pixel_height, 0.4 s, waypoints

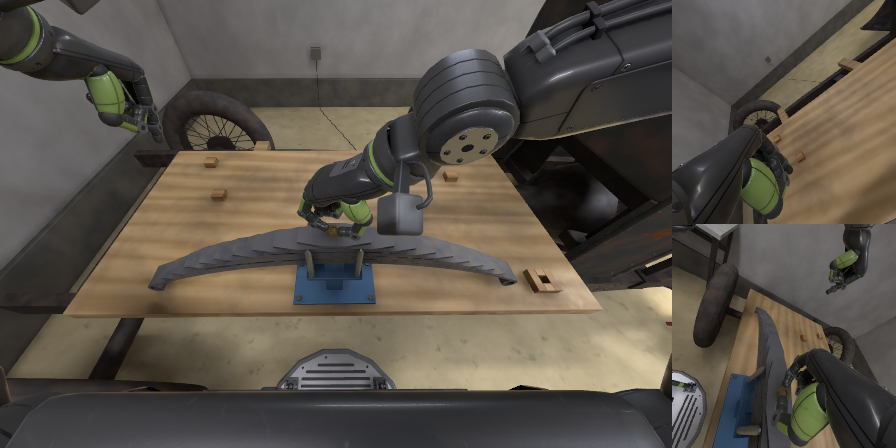R -4 282 204, 0 100 -1, -92 0 39, 5, tips 18 32 106, 19 60 108, 6 45 63, -10 43 57, -22 41 51. L -277 187 317, 0 100 0, 1 0 -100, 0, tips 21 -44 80, 17 -48 124, 6 -44 74, -10 -40 66, -23 -38 60. Base. Head 0 52. Camera 467, 0 79 62, 100 0 0

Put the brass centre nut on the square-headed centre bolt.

R333231184500576499495t500507497i501492496m500500500r500499500l501499501 L153135281t500500500i500499500m500500501r500500500l500500500 B500500500
